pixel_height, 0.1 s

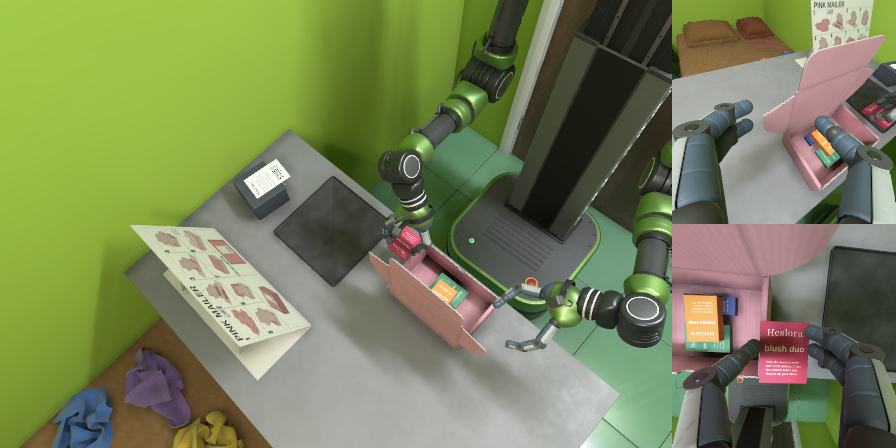R 30 1179 504, -25 94 -23, -81 -7 58, 48, tips 0 -34 145, 12 30 146, -12 33 147. L 227 1052 264, -86 47 -18, -21 0 98, 68, tips 0 44 145, 12 -42 147, -12 -42 147. Base. Camera 1304, -10 90 43, 99 12 0

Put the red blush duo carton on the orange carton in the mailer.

R421264120500497500486t500505499i500497500m500493499 L506322253500500500499t500500500i500500500m500500500 B500500500
